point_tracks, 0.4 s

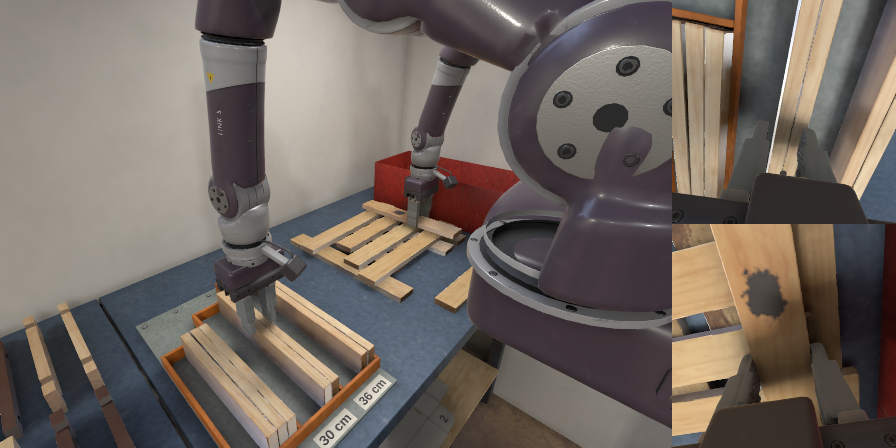R 228 -15 946, 1 89 45, 70 -33 63, 46. L -127 155 561, 1 89 45, 70 -33 63, 28. Base. Camera 456, -2 -90 -44
0: (421.9, 176.4, 0.892)
1: (410.7, 221.6, 0.925)
2: (423.8, 214.0, 0.967)
10: (248.5, 255.3, 0.507)
11: (270.0, 309.9, 0.576)
12: (245.1, 324.8, 0.546)
base: (0.000, 0.000, 0.000)

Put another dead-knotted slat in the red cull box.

0: (428.3, 148.5, 0.866)
1: (417.5, 195.6, 0.902)
2: (428.8, 189.9, 0.938)
10: (245.7, 236.1, 0.491)
11: (268.3, 294.6, 0.561)
12: (242.6, 309.0, 0.531)
